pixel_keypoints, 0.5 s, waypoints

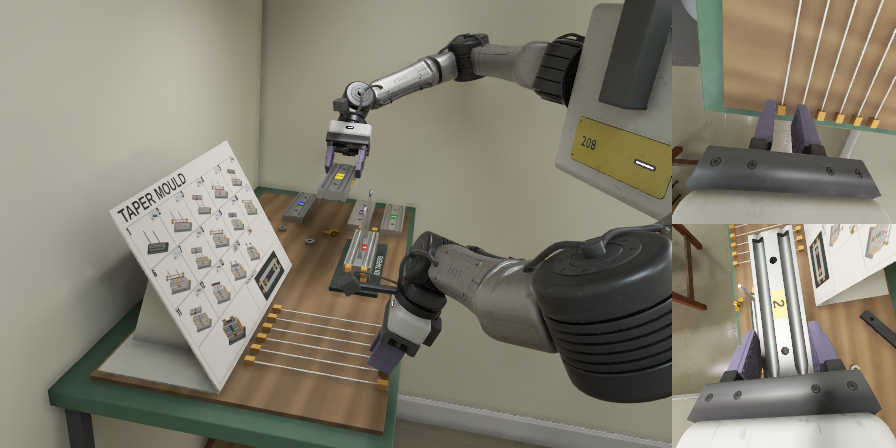R 17 -123 1146, -18 91 -37, -98 -14 13, 56. L 70 196 781, -41 82 40, 17 -37 91, 23. Base. Camera 542, 8 -92 -38

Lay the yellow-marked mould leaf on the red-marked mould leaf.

R540357496548429496518424494 L584603500
